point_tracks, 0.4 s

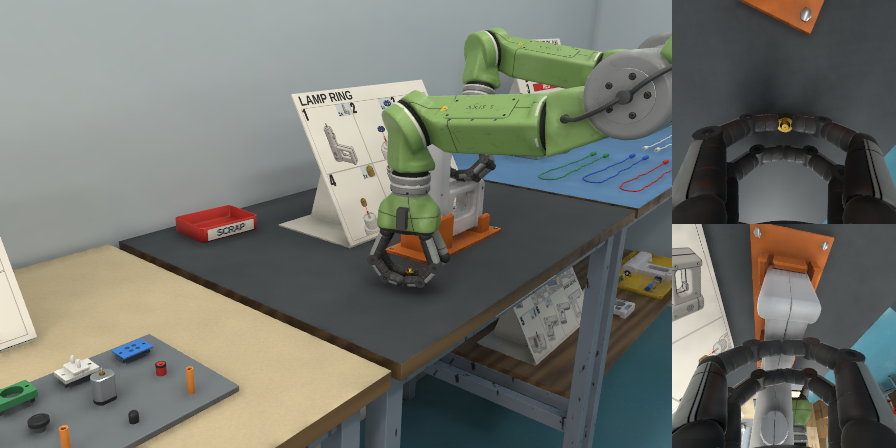R 227 -79 1166, -23 97 -5, 85 18 -50, 0, tips 18 -7 129, 18 4 129, -18 5 131, -18 -6 131. L 111 93 987, 0 95 31, 93 11 -34, 9, tips 18 13 130, 18 -12 131, -18 -6 129, -18 6 129. Base. Camera 399, 1 -95 -31
0: (471.5, 118.1, 1.173)
1: (452.2, 179.5, 1.171)
2: (462.4, 181.1, 1.161)
3: (0.018, -0.007, 0.129)
4: (0.018, 0.004, 0.129)
5: (-0.018, 0.005, 0.131)
6: (-0.018, -0.006, 0.131)
10: (408.3, 209.4, 0.950)
11: (414.4, 283.8, 0.982)
12: (396.3, 281.0, 0.992)
13: (0.018, 0.013, 0.130)
14: (0.018, -0.012, 0.131)
15: (-0.018, -0.006, 0.129)
16: (-0.018, 0.006, 0.129)
base: (0.000, 0.000, 0.000)

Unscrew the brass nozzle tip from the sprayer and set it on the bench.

0: (471.7, 119.7, 1.173)
1: (452.4, 181.1, 1.171)
2: (462.8, 182.6, 1.161)
3: (0.018, -0.002, 0.126)
4: (0.018, -0.005, 0.124)
5: (-0.018, -0.007, 0.124)
6: (-0.018, 0.005, 0.124)
10: (408.4, 212.6, 0.951)
11: (411.4, 286.2, 0.986)
12: (399.0, 284.3, 0.993)
13: (0.019, 0.003, 0.124)
14: (0.020, 0.005, 0.120)
15: (-0.018, 0.008, 0.120)
16: (-0.018, -0.008, 0.120)
